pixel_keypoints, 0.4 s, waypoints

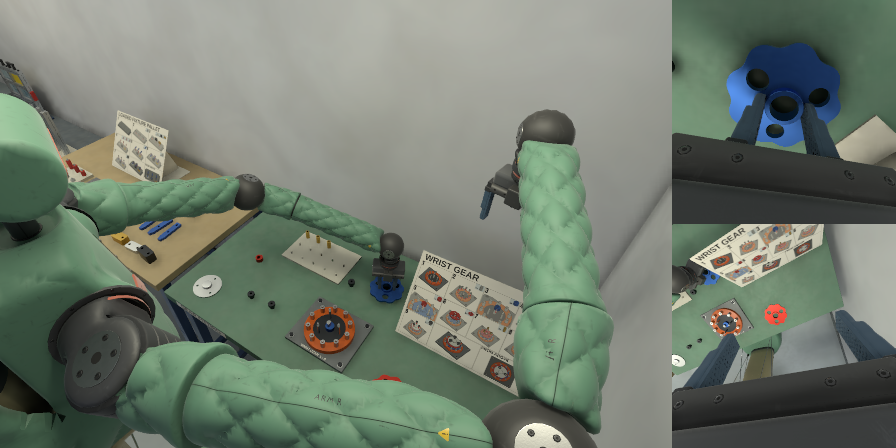R 361 5 802, 3 74 67, 69 47 -55, 110. L 187 227 1425, 3 74 67, 99 8 -13, 41. Base. Camera 1159, -3 -74 -67

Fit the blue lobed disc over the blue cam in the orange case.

R690431500 L550541461555575467540576460 B500500500
